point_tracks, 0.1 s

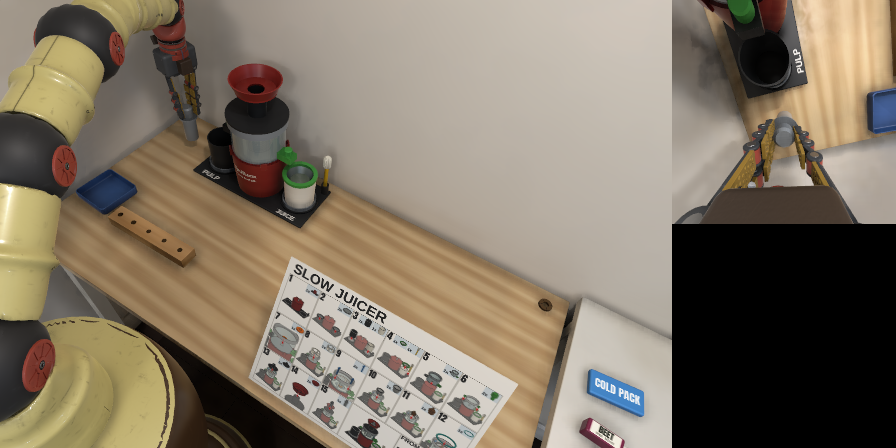R -412 -320 1183, -9 62 78, -67 54 -51, 29. Base. Camera 904, 9 -62 -78
0: (177.1, 67.8, 1.090)
1: (193.1, 103.6, 1.195)
2: (178.1, 110.7, 1.171)
base: (0.000, 0.000, 0.000)

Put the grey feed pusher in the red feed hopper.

0: (179.7, 53.0, 1.047)
1: (194.8, 92.2, 1.150)
2: (181.9, 98.1, 1.130)
